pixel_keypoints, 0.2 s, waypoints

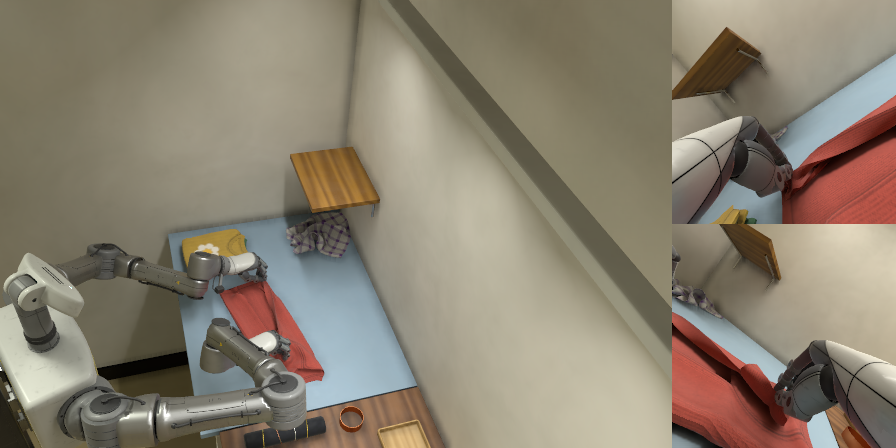R -167 377 1902, 39 47 79, 79 -61 -3, 0, tips 19 51 131, 24 62 135, 6 59 134, -11 55 132. L -250 182 2128, 33 53 78, -82 58 -5, 0, tips 19 -53 130, 19 -61 136, 5 -54 133, -11 -53 132. Base. Camera 2435, 7 -73 -68

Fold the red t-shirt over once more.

R421675507439698506445691506t502523488i497481492m500493497r500501500 L407557502421585502426580502t501480489i502522491m500505497r500500500 B500500501
